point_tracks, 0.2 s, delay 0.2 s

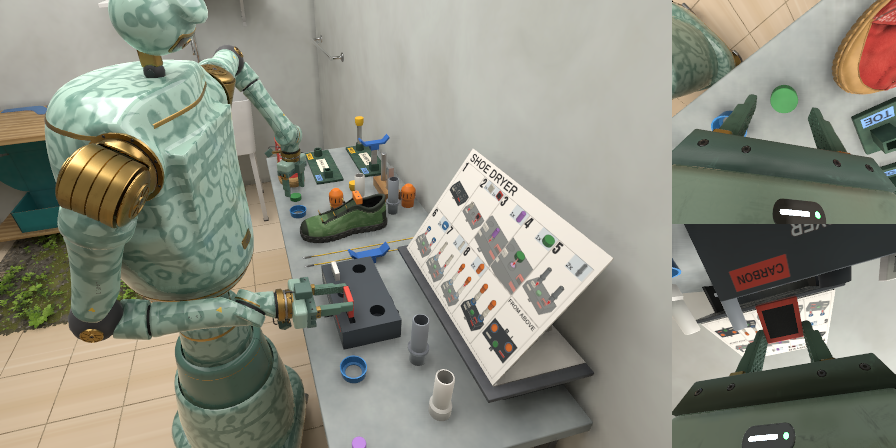R 18 165 915, 97 -7 23, -23 -56 80, 49. L -151 -130 1486, 4 82 57, 53 -50 68, 73. Base. Camera 772, -5 -82 -57
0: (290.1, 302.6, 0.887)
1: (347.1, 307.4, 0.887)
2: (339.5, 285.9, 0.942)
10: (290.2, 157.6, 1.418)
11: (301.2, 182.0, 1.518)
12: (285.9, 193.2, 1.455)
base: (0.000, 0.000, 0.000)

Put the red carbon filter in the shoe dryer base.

0: (291.8, 306.6, 0.893)
1: (347.9, 309.6, 0.896)
2: (341.4, 291.4, 0.944)
10: (290.3, 157.6, 1.418)
11: (301.2, 182.0, 1.518)
12: (285.9, 193.2, 1.455)
